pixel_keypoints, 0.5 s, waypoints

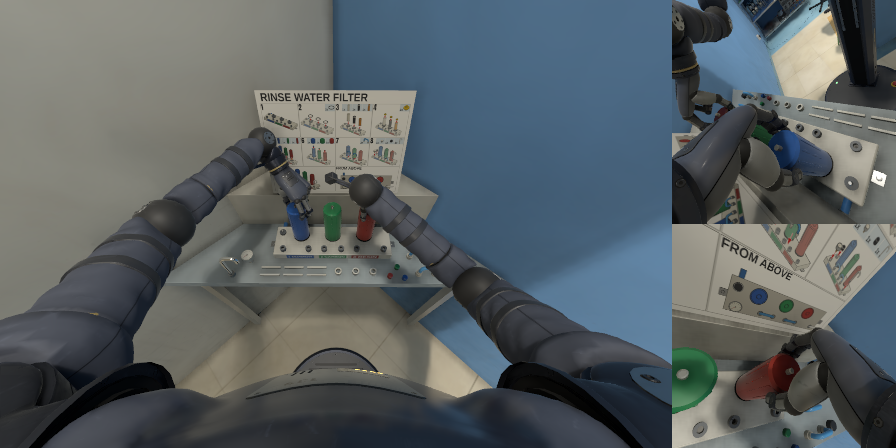R 105 -43 713, 0 57 82, 50 -71 49, 51, tips 16 12 124, 24 78 126, 7 78 126, -11 43 56, -22 42 51. L -125 -43 711, 0 57 82, -77 -52 37, 51, tips 16 -12 124, 24 -77 125, 6 -77 125, -10 -43 56, -22 -42 51. Base. Head 0 55. Camera 736, 0 -57 -82

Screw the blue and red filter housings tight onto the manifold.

R537437501530493493534464508t500494500i500507500m500507500r500499501l500500500 L455438502449472497472485506t500506500i500492500m500493500r500502501l500500500 B500500500
